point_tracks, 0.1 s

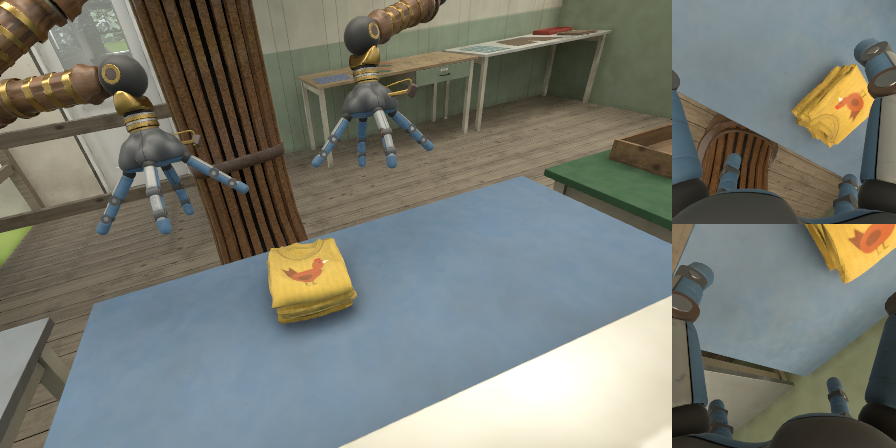R -334 -18 725, 26 94 23, 21 18 -96, 195, tips 0 -109 179, 146 0 158, 0 110 179, -146 0 157. L 95 -155 840, 13 97 20, 22 17 -96, 195, tips 0 109 179, 146 0 158, 0 -110 179, -144 0 159. Base. Camera 586, -11 -84 -54
0: (155.3, 159.1, 0.697)
1: (187.3, 207.8, 0.828)
2: (163.6, 223.8, 0.621)
3: (0.000, -0.109, 0.179)
4: (0.146, 0.000, 0.158)
5: (0.000, 0.110, 0.179)
6: (-0.146, 0.000, 0.157)
10: (368.5, 109.1, 0.816)
11: (390.1, 159.7, 0.737)
12: (361.1, 160.0, 0.944)
13: (0.000, 0.109, 0.179)
14: (0.146, 0.000, 0.158)
15: (0.000, -0.110, 0.179)
16: (-0.144, 0.000, 0.159)
base: (0.000, 0.000, 0.000)

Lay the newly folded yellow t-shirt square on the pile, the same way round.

done
